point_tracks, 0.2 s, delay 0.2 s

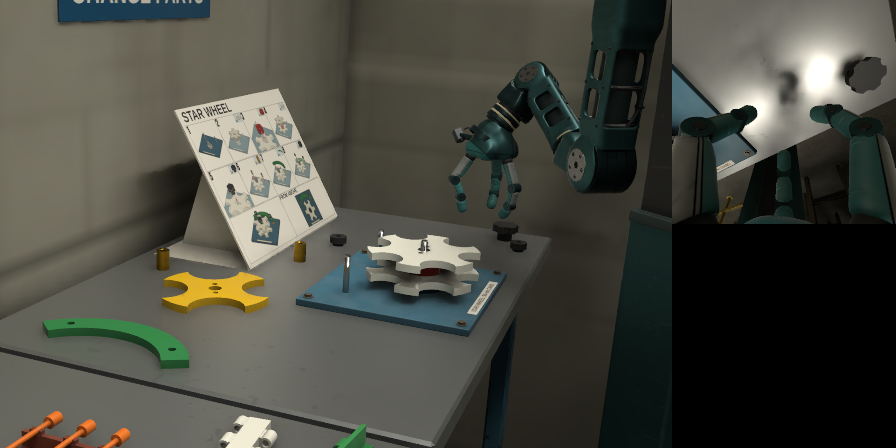R 283 -35 1664, -6 97 25, 99 3 13, 71, tips 0 -44 152, 37 22 152, -37 22 152. Base. Camera 485, 5 -96 -26
0: (491.8, 141.7, 1.633)
1: (461.7, 203.8, 1.658)
2: (508.3, 205.4, 1.669)
3: (0.000, -0.044, 0.152)
4: (0.037, 0.022, 0.152)
5: (-0.037, 0.022, 0.152)
base: (0.000, 0.000, 0.000)

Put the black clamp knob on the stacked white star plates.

0: (507.5, 143.3, 1.719)
1: (478.1, 201.4, 1.754)
2: (524.7, 204.5, 1.747)
3: (0.000, -0.044, 0.153)
4: (0.038, 0.022, 0.152)
5: (-0.038, 0.022, 0.152)
